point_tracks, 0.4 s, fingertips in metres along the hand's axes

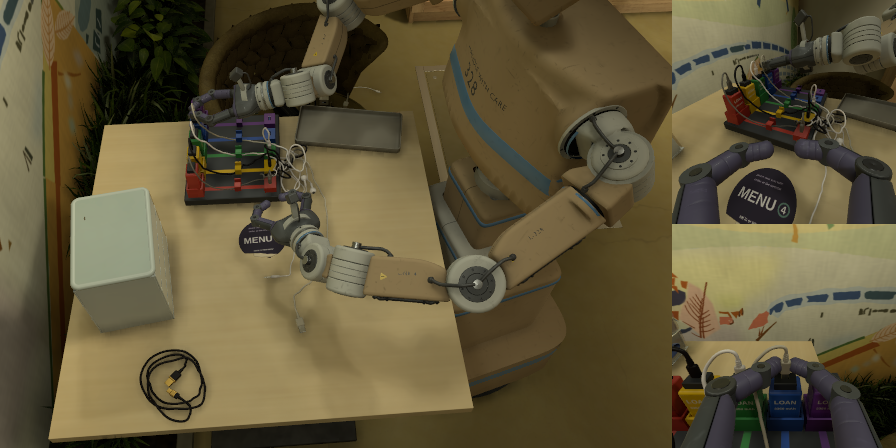R -310 -248 1390, -97 18 15, -6 -80 60, 4, tips 0 -9 145, 0 11 145. L -127 -51 1265, -46 -51 73, 88 -39 28, 18, tips 0 18 130, 0 -17 130. Base. Camera 1124, 1 -57 -82
0: (245.9, 98.9, 1.373)
1: (193.4, 114.0, 1.383)
2: (194.2, 106.6, 1.397)
3 thumb: (0.000, -0.009, 0.145)
4 index: (0.000, 0.011, 0.145)
10: (296.4, 228.6, 1.178)
11: (280.3, 193.9, 1.270)
12: (263.0, 201.2, 1.260)
13 thumb: (0.000, 0.018, 0.130)
14 index: (0.000, -0.017, 0.130)
base: (0.000, 0.000, 0.000)

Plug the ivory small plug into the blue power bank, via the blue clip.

0: (246.2, 99.4, 1.374)
1: (193.9, 114.0, 1.386)
2: (194.6, 107.7, 1.398)
3 thumb: (0.000, 0.027, 0.119)
4 index: (0.000, -0.038, 0.103)
10: (296.7, 228.6, 1.178)
11: (280.4, 193.9, 1.270)
12: (263.2, 201.1, 1.260)
14 index: (0.000, -0.018, 0.130)
